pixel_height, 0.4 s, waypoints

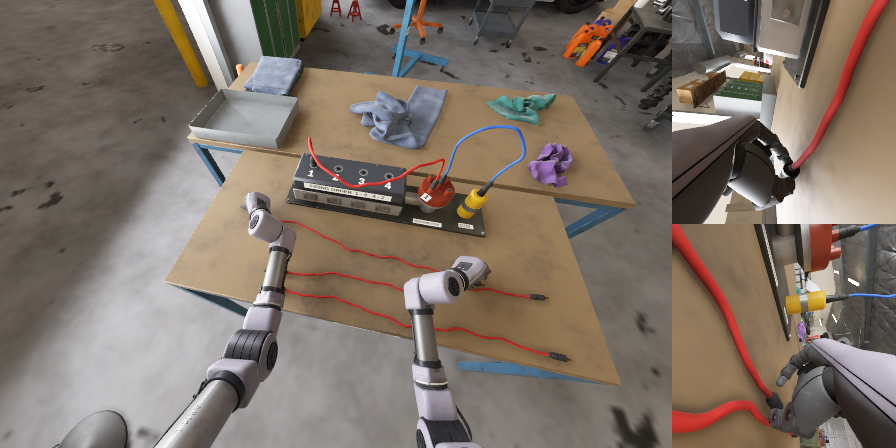R 422 677 208, 68 71 -20, 42 -16 89, 16, tips 14 24 124, 22 68 125, 5 43 74, -11 40 66, -27 38 59. L -303 679 466, -67 71 23, -16 16 -97, 2, tips 13 -35 123, 22 -59 124, 5 -45 62, -12 -42 56, -28 -41 51. Base. Head 0 59. Camera 697, 0 86 51, 100 0 0

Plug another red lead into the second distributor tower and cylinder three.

R475277034500500500499t502501500i500500500m500500500r500500500l500500500 L252209018500500500498t505481493i498517492m500500500r500500500l500501501 B500500500
